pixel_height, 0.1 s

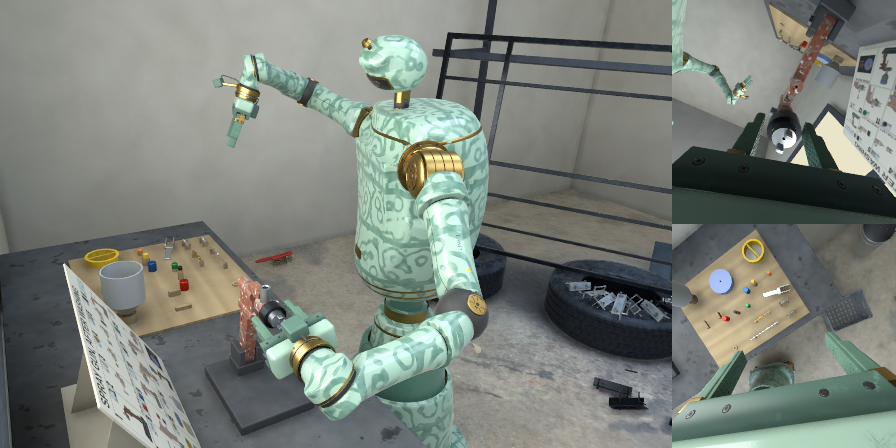R -288 354 1510, -34 94 -7, -19 0 98, 110. L -87 494 786, -52 0 85, -83 25 -50, 52. Base. Camera 708, 2 37 93, 100 -4 0

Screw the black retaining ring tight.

R230137354 L273315214526500458500 B500500500
